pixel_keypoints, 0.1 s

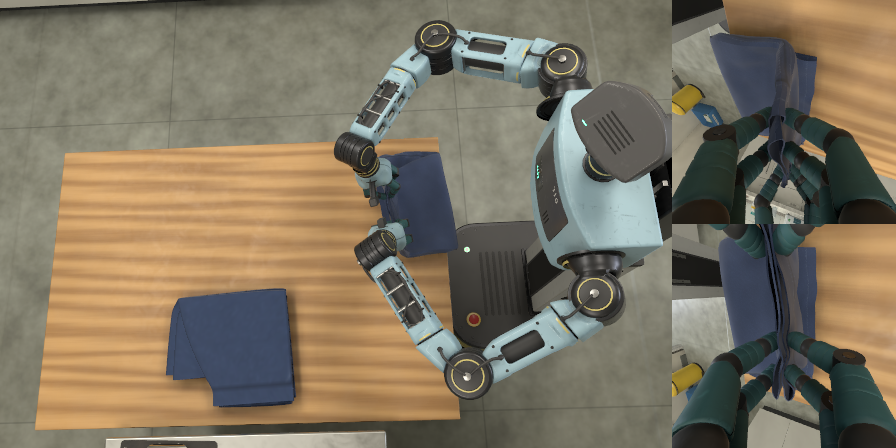R 123 -88 1570, 38 31 87, -92 20 33, 1, tips 18 -7 132, 19 10 131, -19 7 132, -19 -10 133. L 140 17 1537, 26 -18 95, -94 18 29, 1, tips 18 5 132, 19 -13 133, -19 -12 133, -19 6 131. Base. Camera 2420, -5 -30 -95

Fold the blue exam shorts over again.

R523429522546451519541454518t500520490i500473486m500473484r500530483 L538533522550517518555515519t500481490i500531483m500531483r500476486 B500500500
